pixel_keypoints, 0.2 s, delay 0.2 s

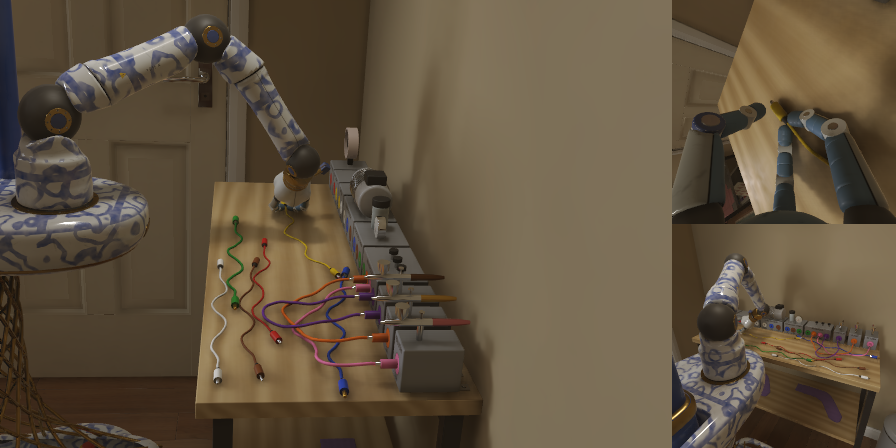R -122 -50 1943, -21 33 92, 8 94 -32, 22, tips 0 -32 146, 11 7 146, -10 8 147. Base. Camera 660, 6 -93 -35

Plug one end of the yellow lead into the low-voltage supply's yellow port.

R457441501449463499449475503t500501500i489490497m509490497 B500500500
